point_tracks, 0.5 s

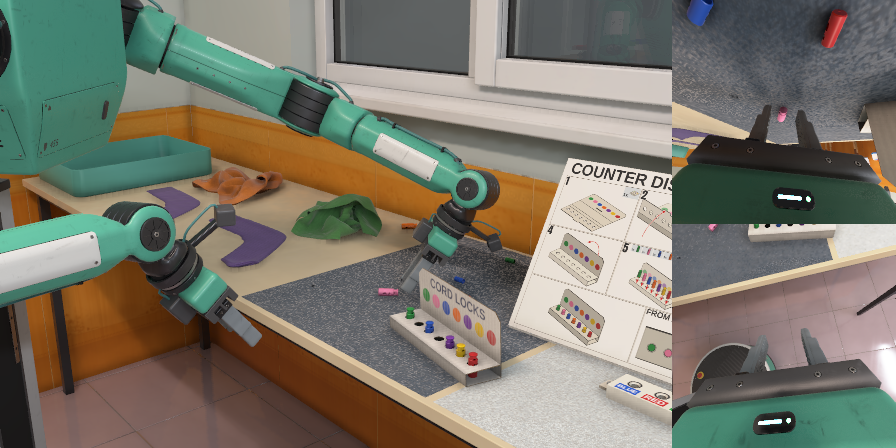R -130 140 1052, 52 63 58, 59 23 -77, 49. L 134 104 1435, -53 79 31, -11 30 -95, 36. Camera 552, -2 -96 -29
0: (182.6, 274.5, 0.983)
1: (226.4, 319.0, 1.079)
2: (252.0, 335.9, 1.025)
10: (445.6, 228.3, 1.397)
11: (407.9, 285.5, 1.408)
12: (408.5, 274.1, 1.462)

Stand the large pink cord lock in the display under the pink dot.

0: (182.6, 274.4, 0.983)
1: (226.4, 318.9, 1.079)
2: (251.9, 335.8, 1.026)
10: (439.8, 232.4, 1.402)
11: (402.6, 289.0, 1.416)
12: (403.3, 278.8, 1.464)
